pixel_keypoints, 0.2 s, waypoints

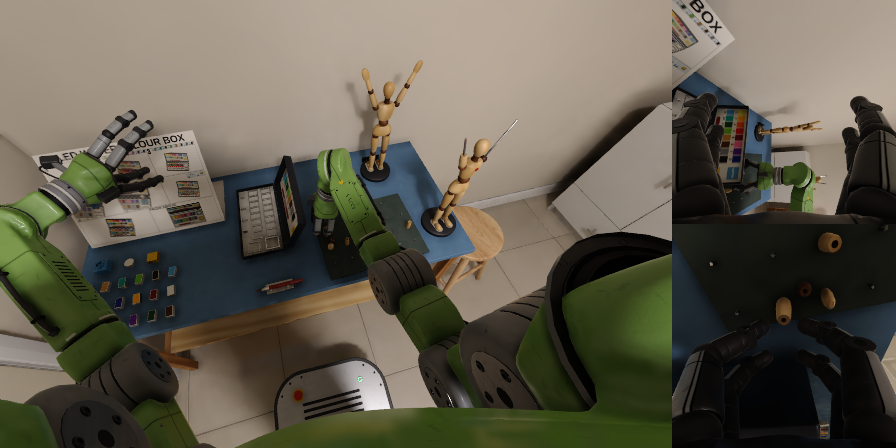R -50 2 846, -19 55 81, 12 83 -54, 26, tips 18 -21 147, 18 21 147, -18 21 147, -18 -21 147. L -400 -152 569, 38 -66 65, 35 -55 -76, 126, tips 19 74 147, 18 -74 146, -18 -74 147, -18 74 147. Base. Head -13 57. Camera 1526, 0 -54 -84

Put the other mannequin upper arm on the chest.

R489465504483492504484510504t500500500i500499500m500500500r500500500 L254438501t500501500m500500500r500500500 B500500500
